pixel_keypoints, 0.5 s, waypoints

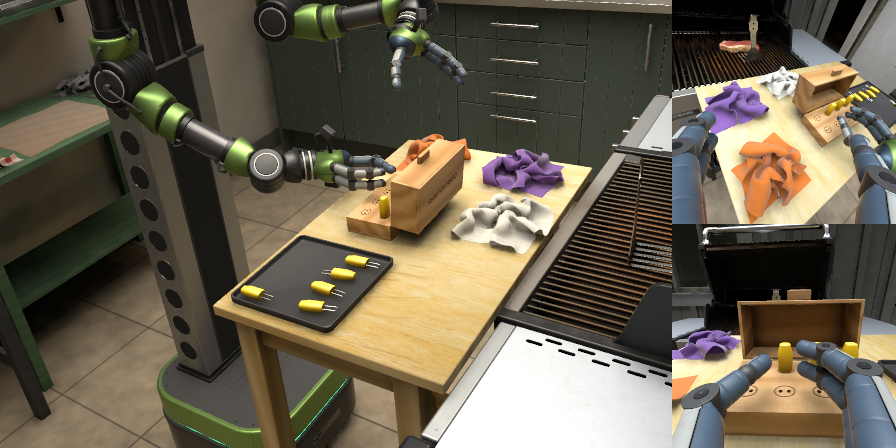R 90 -97 1356, 85 17 -50, -52 42 -74, 24, tips 0 -21 145, 12 20 147, -12 20 147. L 192 -298 1466, 31 83 -47, -93 17 -32, 126, tips 0 75 145, 12 -74 147, -12 -74 147. Base. Camera 687, -11 -85 -51

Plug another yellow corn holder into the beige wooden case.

R466431456529427483525425479t500500500i500500500m500499500 L570224500559290500622279500 B500500500
